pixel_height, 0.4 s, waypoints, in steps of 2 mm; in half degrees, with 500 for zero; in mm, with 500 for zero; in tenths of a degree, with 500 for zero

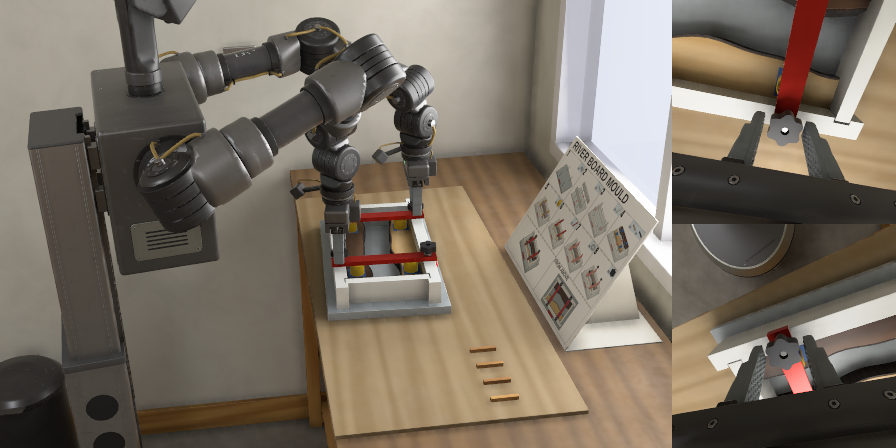R -26 916 1672, 0 100 0, 7 0 100, 42. L 148 915 1880, 0 100 0, -4 0 100, 42. Base. Camera 1904, -2 45 89, 100 4 0

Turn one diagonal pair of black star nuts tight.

R339251494500500500458 L415204495500500500458 B500500500
